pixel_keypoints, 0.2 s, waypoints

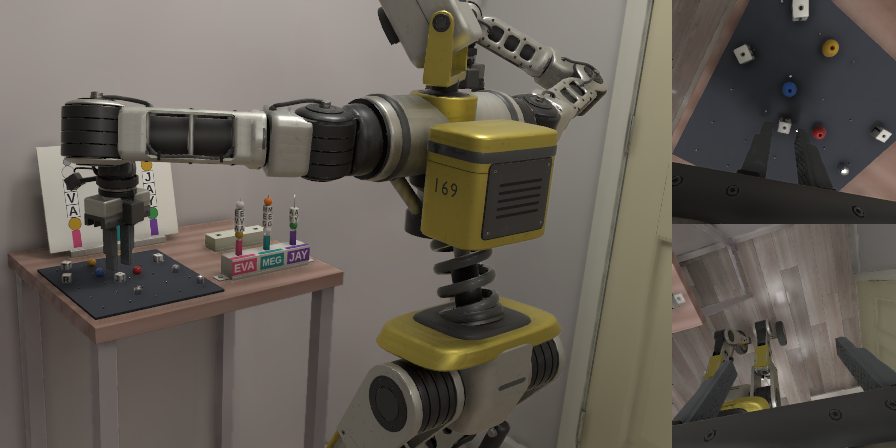R 232 -200 1549, -6 96 28, 79 -13 60, 110. L -379 64 1350, -6 96 28, 48 -22 85, 25. Base. Camera 501, 6 -96 -28

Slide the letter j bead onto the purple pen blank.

R620260500 L283456501293550501275560501 B500500500
